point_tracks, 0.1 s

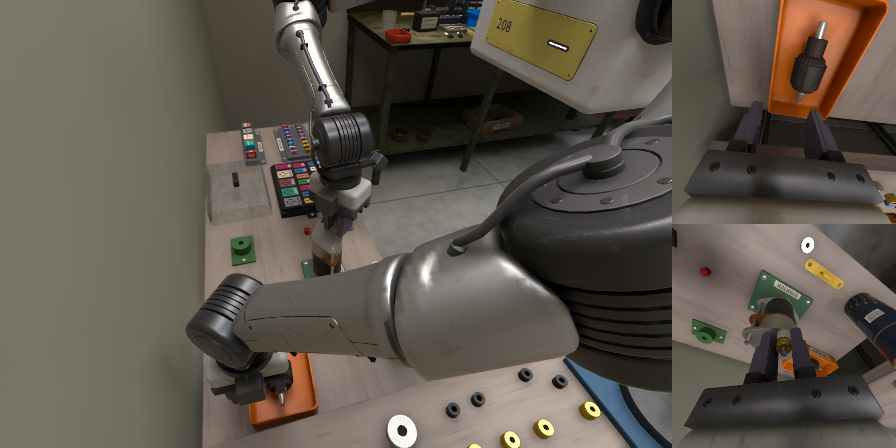R 4 -1 609, -3 73 69, 82 41 -40, 19. L -113 227 468, -2 73 69, 97 -14 18, 50. Base. Camera 591, 3 -73 -69
0: (339.7, 168.5, 0.527)
1: (328.8, 218.0, 0.617)
2: (346.1, 226.7, 0.601)
10: (242.3, 341.4, 0.385)
11: (281.2, 375.3, 0.474)
12: (231.4, 386.7, 0.461)
base: (0.000, 0.000, 0.000)

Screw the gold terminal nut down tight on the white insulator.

0: (340.0, 168.0, 0.526)
1: (333.2, 219.8, 0.613)
2: (342.1, 224.1, 0.605)
10: (242.2, 341.3, 0.385)
11: (281.2, 375.2, 0.474)
12: (231.4, 386.7, 0.461)
